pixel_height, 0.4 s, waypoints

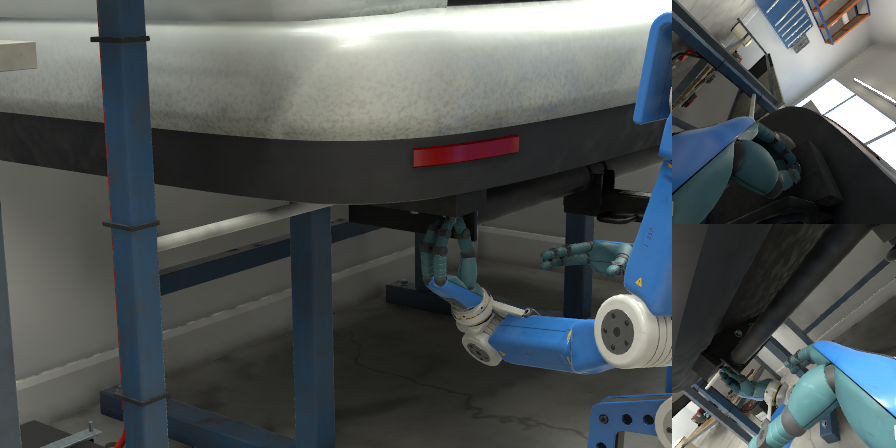R 368 450 1678, -72 0 -70, -70 0 72, 96, tips 15 -12 123, 21 106 124, 4 106 125. L 160 363 1591, 1 -100 0, 80 1 61, 7, tips 18 -35 123, 24 -59 125, 6 -55 123. Base. Camera 547, 0 22 98, 100 2 0

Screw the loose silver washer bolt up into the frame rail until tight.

R578264098i500500501 L449224184500572499504t500502500i500497500m500497500 B500500500
